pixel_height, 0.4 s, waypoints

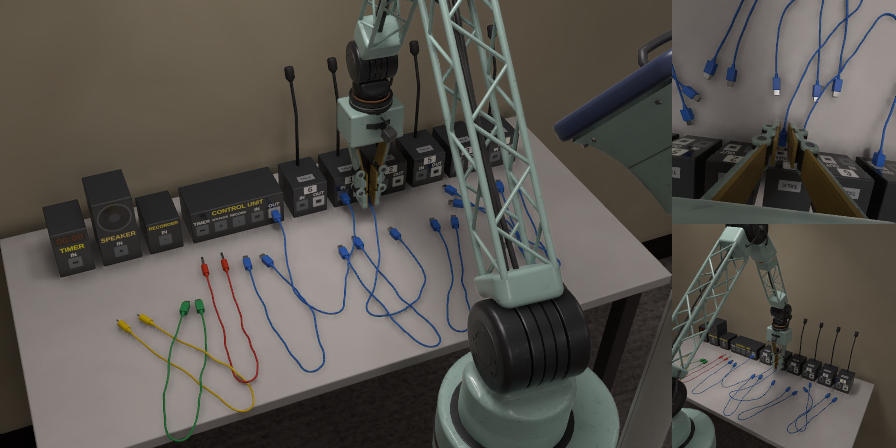R 76 1257 1554, 1 100 -2, -93 0 -37, 14. Base. Camera 1317, 0 65 76, 100 0 0

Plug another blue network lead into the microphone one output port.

R367196052502500501486 B499500500
